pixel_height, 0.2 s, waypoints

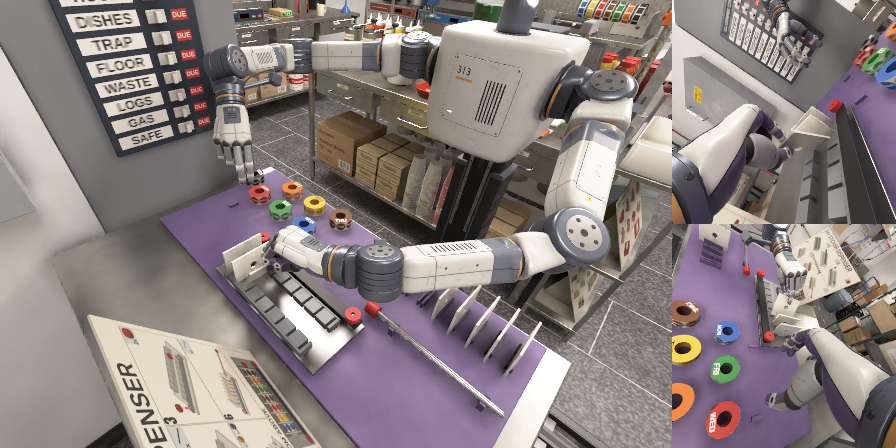R -194 403 666, 0 100 0, 21 0 -98, 72, tips 15 3 124, 23 90 125, 7 90 126, -10 40 66, -21 39 60. L -106 460 420, -68 72 9, 58 62 -53, 0, tips 15 -40 124, 16 -54 126, 7 -45 62, -10 -43 56, -22 -42 51. Base. Camera 568, 2 65 76, 100 -4 0

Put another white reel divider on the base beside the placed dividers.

R245167165500500500499t500500500i500500500m500500500r500500499l500500500 L269265103501499501500t501491497i502510496m500501500r500500500l501500500 B500500500
